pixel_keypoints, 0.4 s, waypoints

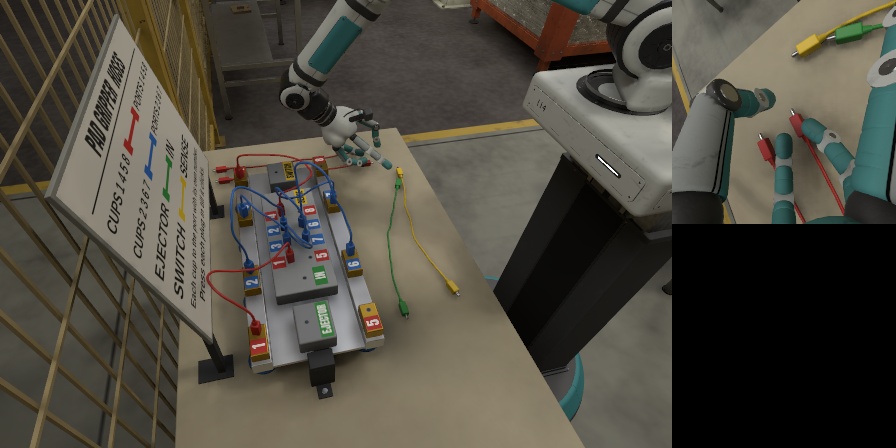R 81 -188 1032, 67 41 62, -72 57 39, 37, tips 0 -26 147, 110 -36 132, 15 21 147, -16 21 147, -113 -36 129. Base. Camera 668, 1 -69 -73

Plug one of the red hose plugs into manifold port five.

R499362518537391519523408515t500501500i503499497m500499501r500500500l500500500 B500500500
